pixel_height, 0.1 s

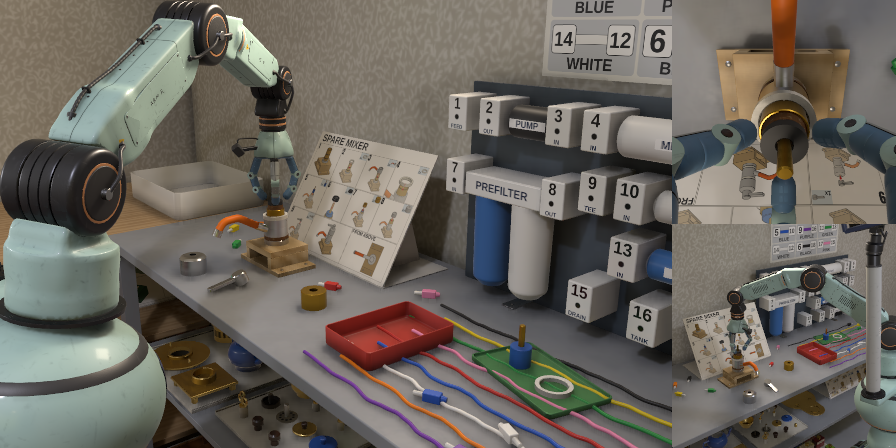R -142 386 1509, 0 100 1, -11 -1 99, 43, tips 0 -29 145, 26 15 145, -25 14 146. Base. Camera 547, 0 29 96, 100 1 0

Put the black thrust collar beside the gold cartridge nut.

R274197155500500500492t500501500i498499500m503499499 B500500500
